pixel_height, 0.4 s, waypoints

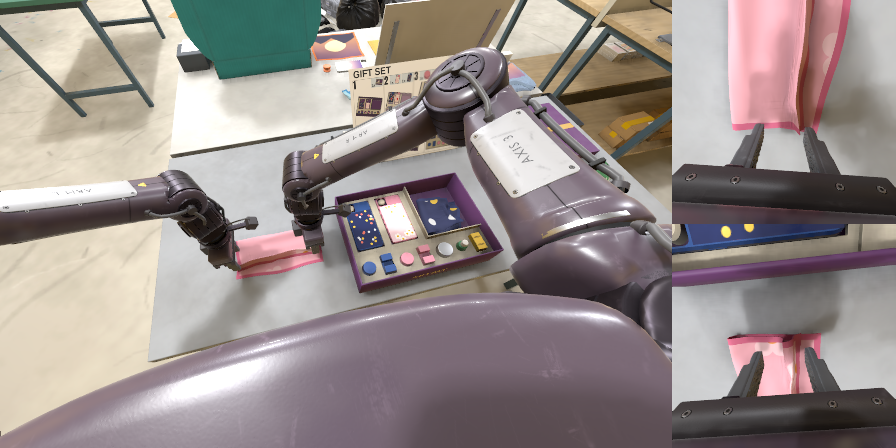R -63 653 315, 0 100 0, 24 0 -97, 48. L -277 654 265, 0 100 -1, 24 -1 -97, 46. Base. Head -14 60. Camera 693, 0 87 50, 100 0 0

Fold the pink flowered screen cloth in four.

R313240039499500500513 L234257038501501500514 B500499500 E497499
